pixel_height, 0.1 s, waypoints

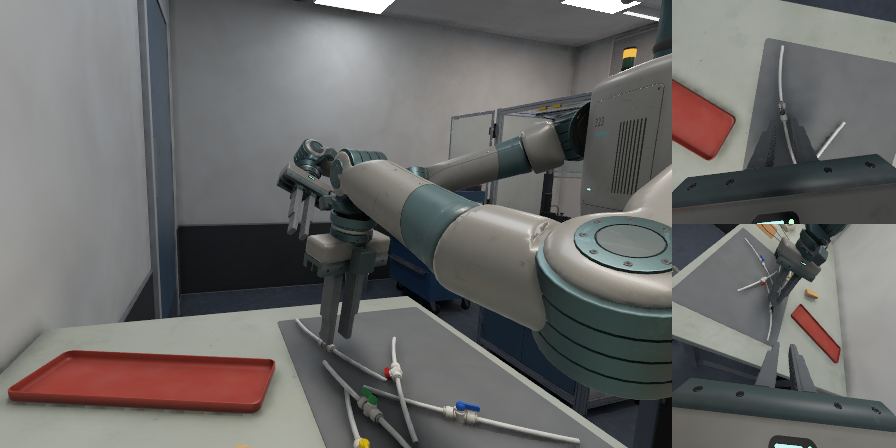R -79 140 796, -4 64 -77, -81 -47 -35, 18. L 7 266 568, -11 98 14, 79 0 61, 26. Base. Camera 308, 0 15 99, 100 -3 0

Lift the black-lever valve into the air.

R297230167500501500500 L335341024 B500500500
